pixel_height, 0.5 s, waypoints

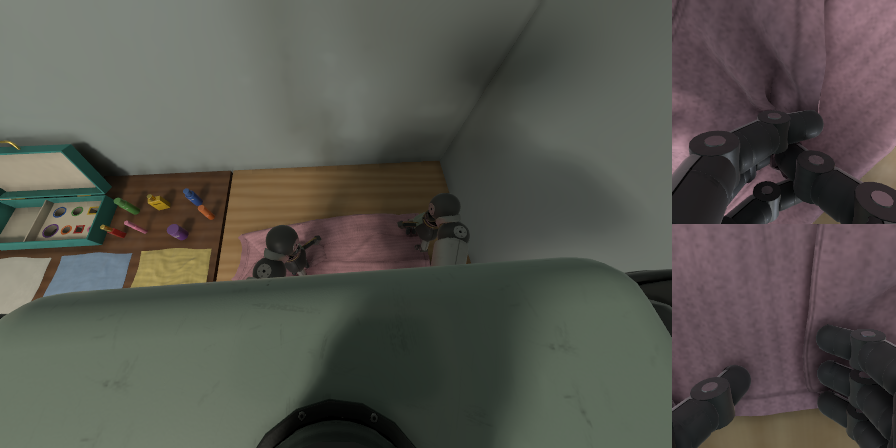R 290 762 281, 0 100 -1, -5 1 100, 40, tips 0 -30 145, 23 28 146, 0 28 146, -23 28 147. L -123 739 174, 2 100 -3, 51 -4 -86, 0, tips 0 4 143, 23 12 141, 0 -8 150, -23 10 141. Base. Head -4 66. Camera 788, 0 91 41, 100 0 0

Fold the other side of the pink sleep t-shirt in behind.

R415238026500500500501t500500500i500500501m500501501r500500500 L295254089516508508500t500481488i500501499m500522490r500500500 B500500500 E499500
